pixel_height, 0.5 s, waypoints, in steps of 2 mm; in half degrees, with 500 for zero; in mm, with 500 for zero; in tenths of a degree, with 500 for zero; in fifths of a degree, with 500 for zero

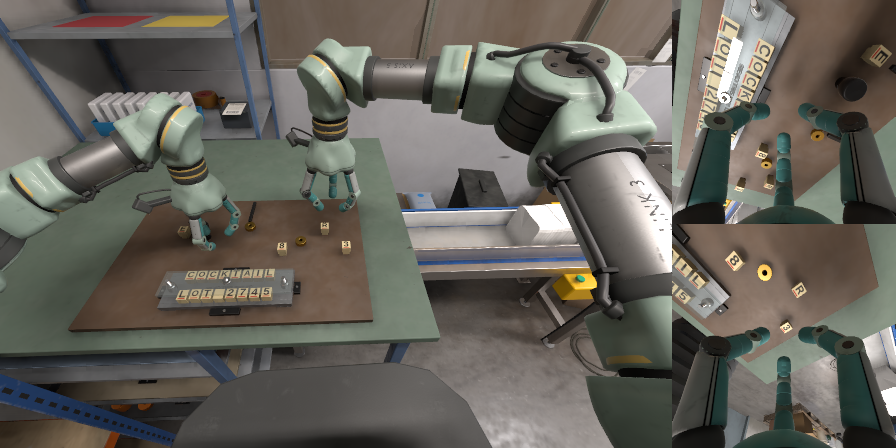R -9 362 430, 1 100 -1, 89 0 45, 38, tips 0 -27 147, 24 14 147, -23 13 147. L -260 421 387, -4 100 -2, -87 -2 49, 38, tips 0 27 147, 23 -13 146, -24 -14 147. Base. Head -3 45. Camera 1427, 0 71 71, 100 0 0

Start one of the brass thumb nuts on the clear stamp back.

R301218503500375501501t500500500i499500500m500500500 L212220503505376498500t500500500i500500500m500500500 B500500500
